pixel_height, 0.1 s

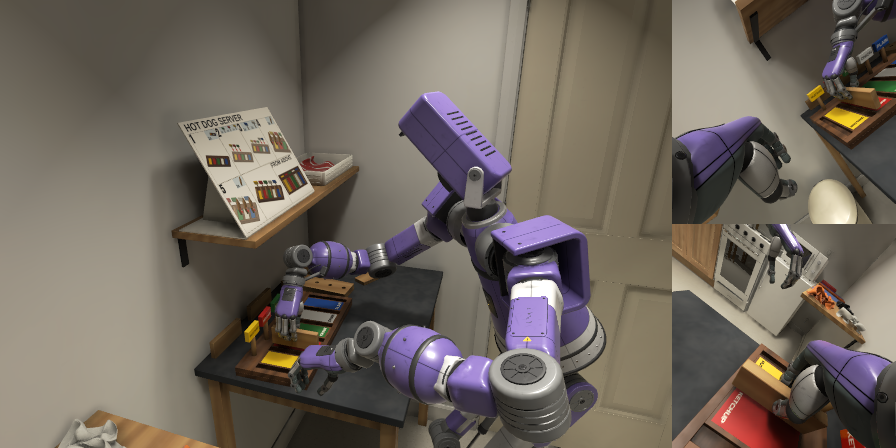R -133 711 1038, 1 100 -1, -26 -1 -97, 11, tips 15 31 124, 21 57 126, 4 57 125, -12 56 122. L -63 650 758, -23 97 11, 88 26 -39, 25, tips 15 -27 124, 21 -67 125, 4 -67 126, -13 -67 122. Base. Camera 792, -1 34 94, 100 2 0

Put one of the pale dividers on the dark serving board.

R290336079500497500489t499518494i499488496m500496498r500497499 L312384142500500500501t500500500i500501500m500500500 B500500500
